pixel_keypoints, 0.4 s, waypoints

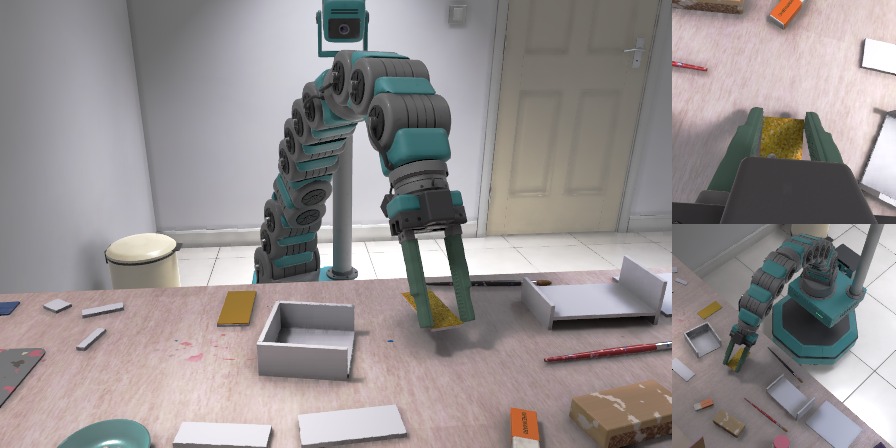R 123 101 581, 15 96 -22, -96 9 -25, 39. Camera 1098, -1 -94 -34

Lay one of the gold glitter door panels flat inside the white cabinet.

R549449463599593484566609451
